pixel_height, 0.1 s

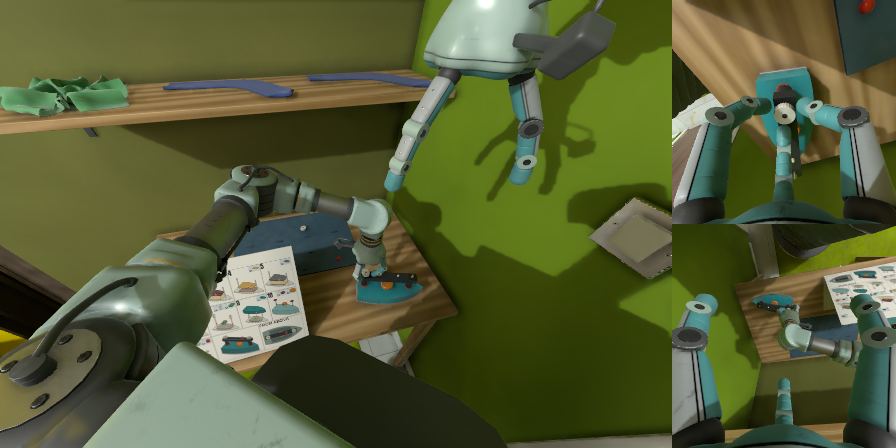R 130 133 251, 0 100 0, -91 0 42, 142, tips 0 -82 147, 71 41 147, -71 41 147. L 94 600 400, 1 100 0, -32 0 95, 33, tips 0 25 146, 21 -12 147, -21 -12 147. Base. Camera 719, 0 70 72, 100 0 0

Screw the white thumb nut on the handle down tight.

R442157587 L365270119500429500500t500499501i500500500m500500500 B500500500
